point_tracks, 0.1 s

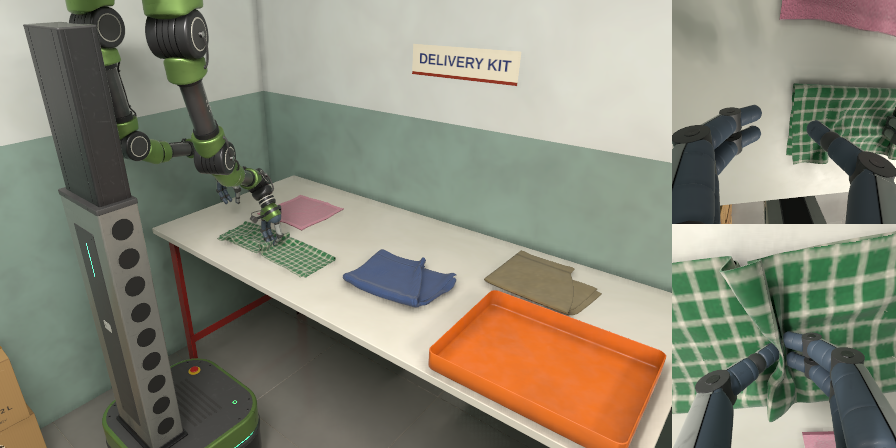R -236 64 1933, 2 90 43, -72 -29 64, 2, tips 0 -12 144, 12 7 145, -12 8 146. L -416 -98 2077, 22 90 37, 75 8 -66, 45, tips 0 31 145, 12 -30 146, -12 -30 146. Base. Camera 1704, -2 -90 -43
0: (269.6, 211.0, 1.881)
1: (273.9, 241.1, 1.926)
2: (270.1, 239.3, 1.940)
3: (0.000, -0.012, 0.144)
4: (0.012, 0.007, 0.145)
5: (-0.012, 0.008, 0.146)
10: (222.4, 170.6, 2.033)
11: (236.4, 199.2, 2.056)
12: (226.5, 198.3, 2.098)
13: (0.000, 0.031, 0.145)
14: (0.012, -0.030, 0.146)
15: (-0.012, -0.030, 0.146)
base: (0.000, 0.000, 0.000)

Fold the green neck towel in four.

0: (270.2, 206.2, 1.869)
1: (273.4, 236.4, 1.917)
2: (270.0, 234.6, 1.929)
3: (0.000, 0.013, 0.130)
4: (0.012, -0.012, 0.136)
5: (-0.012, -0.012, 0.136)
10: (222.4, 170.6, 2.033)
11: (236.4, 199.1, 2.056)
12: (226.5, 198.3, 2.098)
13: (0.000, 0.032, 0.145)
14: (0.012, -0.030, 0.147)
15: (-0.012, -0.031, 0.146)
